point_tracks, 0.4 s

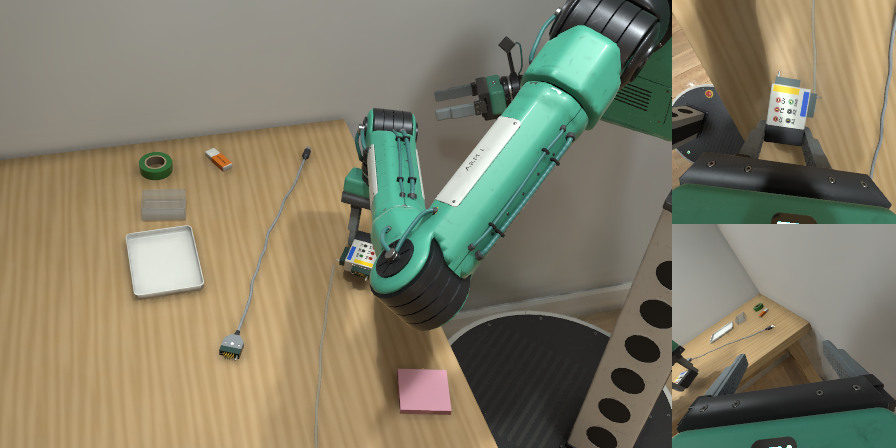R 207 -234 1738, -97 17 17, 8 -42 90, 110. L 57 30 1510, -13 84 52, -94 -27 20, 49. Camera 1093, 6 -73 -68
0: (501.9, 92.0, 1.718)
1: (441.3, 114.1, 1.680)
2: (439.8, 94.0, 1.797)
10: (379.8, 179.5, 1.448)
11: (349.5, 235.1, 1.518)
12: (388.1, 246.3, 1.503)

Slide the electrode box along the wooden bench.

0: (502.0, 92.1, 1.718)
1: (441.4, 114.2, 1.680)
2: (439.8, 94.0, 1.797)
10: (385.9, 192.3, 1.475)
11: (356.9, 246.7, 1.542)
12: (387.8, 259.0, 1.524)
